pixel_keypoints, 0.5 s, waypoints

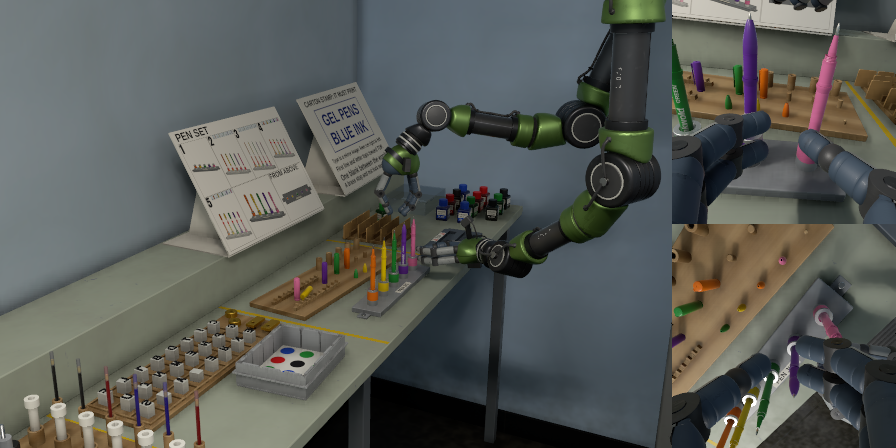R 145 -37 1860, -7 95 30, 96 -2 28, 18, tips 0 -18 145, 12 17 147, -12 16 146. L 214 65 1856, -88 3 48, 45 -27 85, 20, tips 0 19 146, 12 -18 147, -12 -18 147. Base. Camera 1545, 0 -95 -30

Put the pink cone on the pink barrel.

R549451549542521549553518548t500500499i500501500m500500500 L625529522582527523575535520t500500500i500501500m500500500 B500500500
